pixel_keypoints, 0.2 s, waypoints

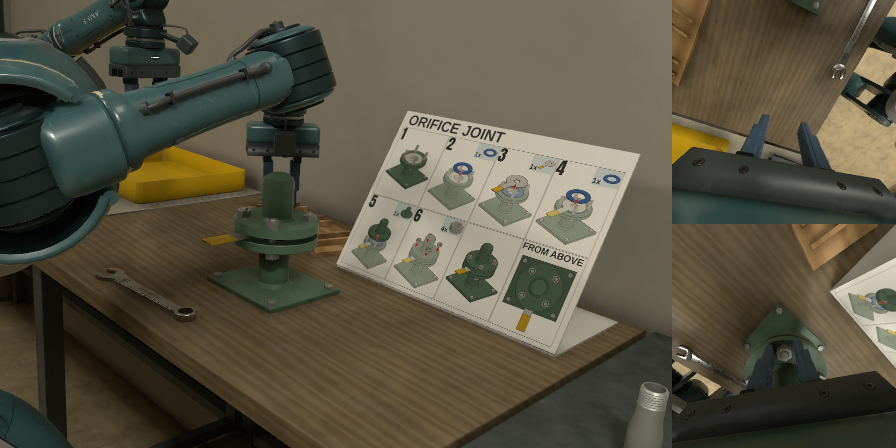R -89 -39 1134, -6 96 27, 98 1 18, 27. L -322 -175 1203, -7 96 28, -61 18 -77, 40. Base. Camera 412, 8 -96 -28

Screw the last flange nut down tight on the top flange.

R445350499430464490453459509 L310236500295346498325343502 B500500500
